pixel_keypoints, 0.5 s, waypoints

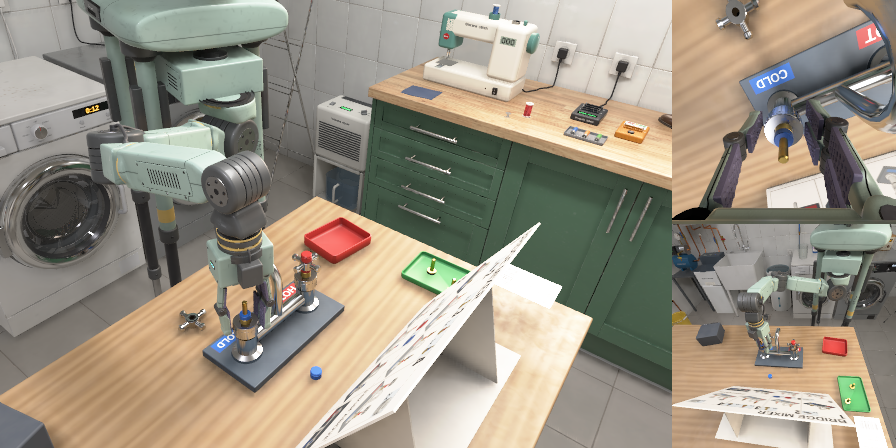R -146 149 820, -6 83 55, 87 -23 44, 47. Base. Camera 681, 6 -82 -56

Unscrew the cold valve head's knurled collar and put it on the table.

R408549500390635521431642480 B500500500
